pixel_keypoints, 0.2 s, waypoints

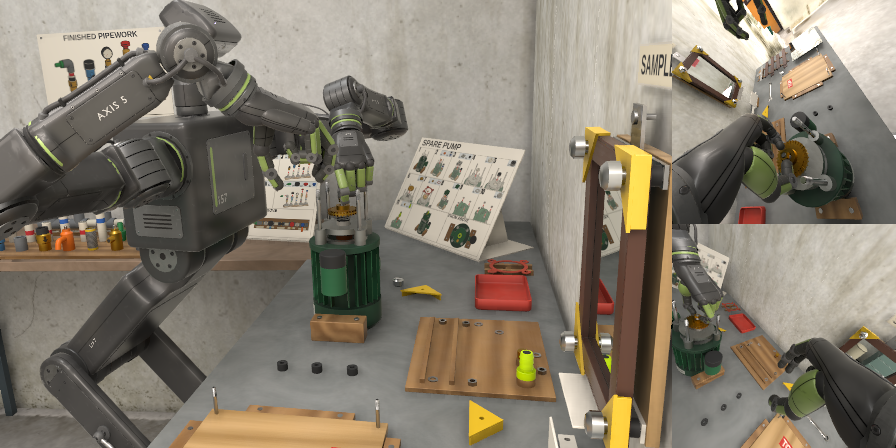R -53 -67 836, 15 87 47, 95 -25 17, 43, tips 15 18 124, 24 75 125, 6 76 126, -10 40 66, -22 40 60. L 17 -37 1138, 5 96 26, -7 -26 96, 8, tips 18 -30 107, 18 -62 107, 6 -44 66, -10 -42 58, -22 -41 53. Base. Camera 487, -5 -97 -25

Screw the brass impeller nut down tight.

R445302500440434500480420500t500500500i500500500r500500500l500500500 L505368498507461495507464500t499499500i500500500m500500507r500501505l501501503 B500500500
